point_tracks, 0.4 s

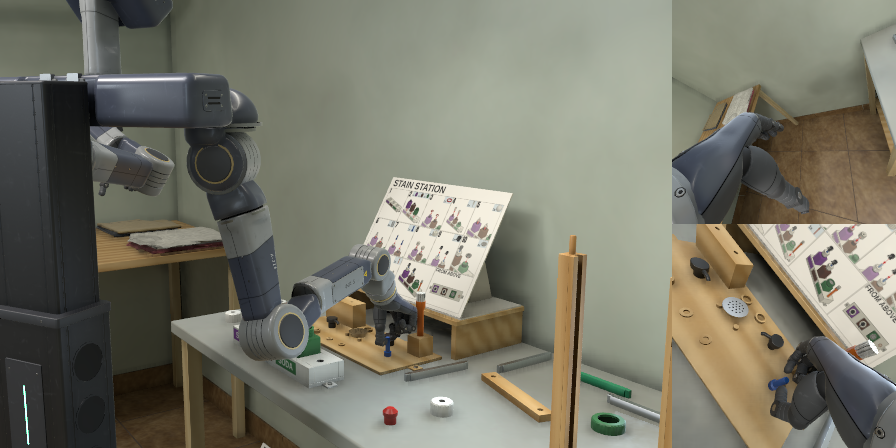R 116 263 1609, 0 99 17, 55 -14 82, 11, tips 17 29 106, 18 65 108, 6 43 74, -10 41 65, -21 39 59. L -576 -93 1956, 0 99 17, -45 15 -88, 96, tips 15 12 123, 21 -106 124, 4 -106 125, -13 -107 122, -28 -104 102. Base. Camera 564, 0 -99 -17
0: (389.0, 290.1, 1.588)
1: (384.8, 345.5, 1.596)
2: (391.7, 341.6, 1.621)
3: (0.017, 0.029, 0.106)
4: (0.018, 0.065, 0.108)
5: (0.006, 0.043, 0.074)
6: (-0.010, 0.041, 0.065)
7: (-0.021, 0.039, 0.059)
10: (115.1, 142.5, 1.936)
11: (101.5, 190.4, 1.905)
12: (132.5, 185.7, 2.007)
13: (0.015, 0.012, 0.123)
14: (0.021, -0.106, 0.124)
15: (0.004, -0.106, 0.125)
16: (-0.013, -0.107, 0.122)
17: (-0.028, -0.104, 0.102)
base: (0.000, 0.000, 0.000)

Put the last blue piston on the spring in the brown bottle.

0: (388.8, 291.0, 1.588)
1: (385.4, 345.9, 1.599)
2: (390.7, 343.0, 1.617)
3: (0.017, 0.034, 0.106)
4: (0.018, 0.060, 0.108)
5: (0.006, 0.044, 0.074)
10: (115.1, 142.5, 1.936)
11: (101.5, 190.4, 1.905)
12: (132.6, 185.7, 2.007)
